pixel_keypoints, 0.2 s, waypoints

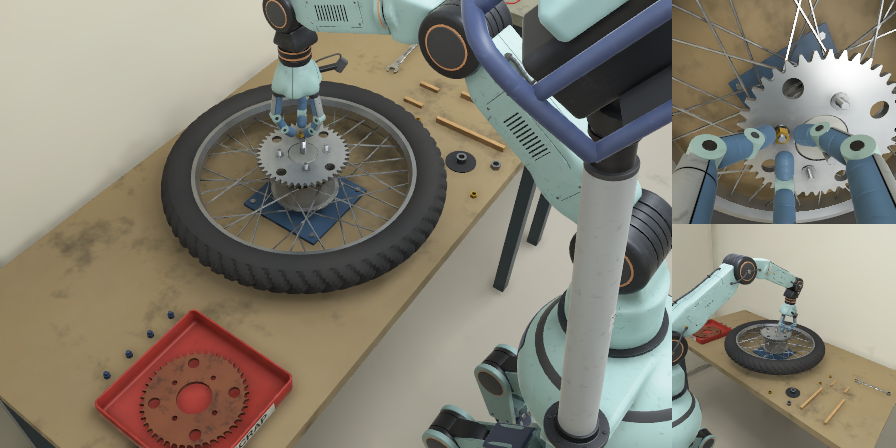R -69 -187 1398, 3 72 69, -12 69 -72, 19, tips 0 -17 147, 16 9 146, -15 9 147. Base. Camera 1083, -1 -66 -75

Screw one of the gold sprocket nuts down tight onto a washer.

R460274500460345501467364499t500500500i500499500m500500500 B500500500
